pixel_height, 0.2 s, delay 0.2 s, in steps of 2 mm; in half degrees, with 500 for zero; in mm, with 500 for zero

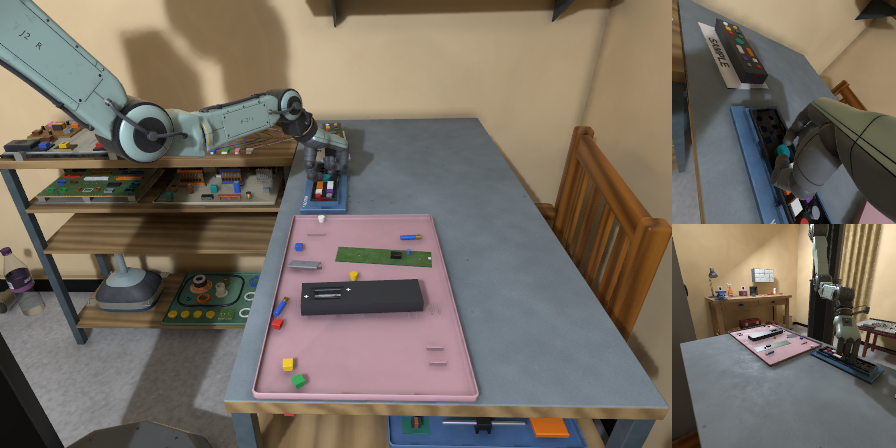R -40 533 1098, 2 100 2, 78 -2 63, 8, tips 22 36 129, 24 74 130, 8 53 83, -14 50 74. Camera 1359, -2 52 85, 100 3 0

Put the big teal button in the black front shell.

R326177413500500500505t500496500i499505500m500500503r500499502
